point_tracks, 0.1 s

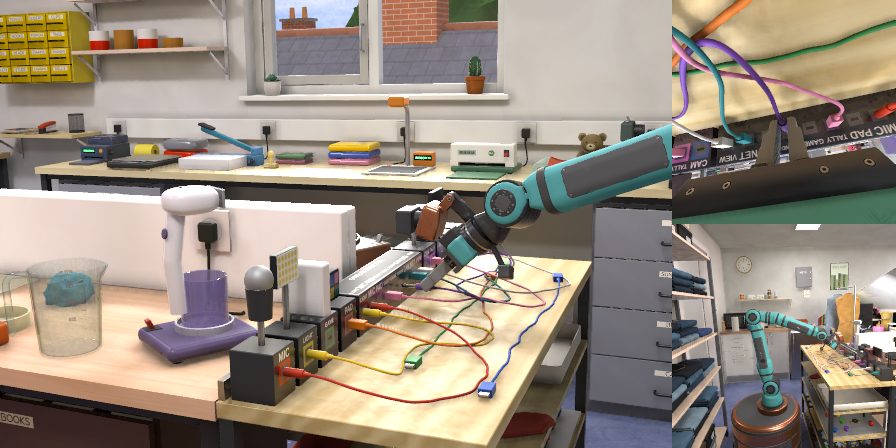R 176 112 1606, -63 66 41, -39 19 -90, 11. Base. Camera 471, -3 -98 -19
0: (471.8, 240.7, 1.557)
1: (430.1, 279.8, 1.620)
2: (425.3, 283.9, 1.592)
base: (0.000, 0.000, 0.000)

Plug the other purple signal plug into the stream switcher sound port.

0: (468.0, 240.4, 1.559)
1: (425.7, 280.0, 1.618)
2: (422.5, 282.7, 1.600)
base: (0.000, 0.000, 0.001)
